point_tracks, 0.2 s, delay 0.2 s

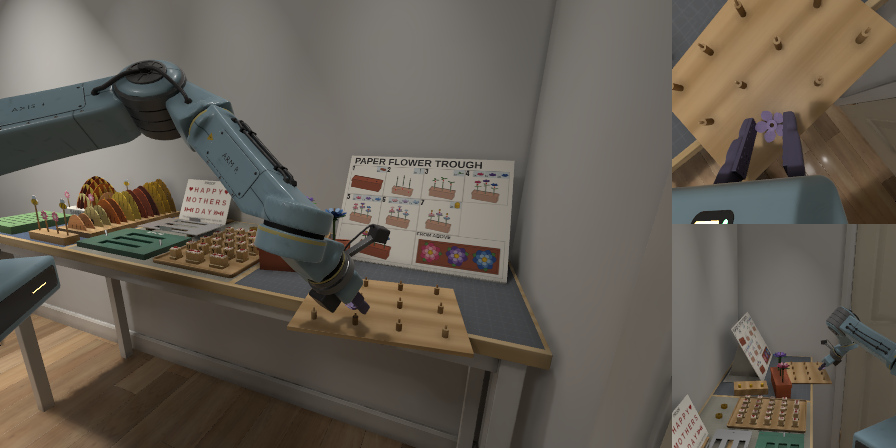R 39 131 492, 47 64 61, 67 20 -72, 31. Camera 1084, 2 -97 -26
0: (322.4, 261.8, 0.419)
1: (348.0, 298.0, 0.511)
2: (370.8, 310.2, 0.474)

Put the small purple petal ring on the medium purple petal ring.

0: (294.0, 217.5, 0.464)
1: (326.2, 259.6, 0.549)
2: (342.8, 268.9, 0.509)
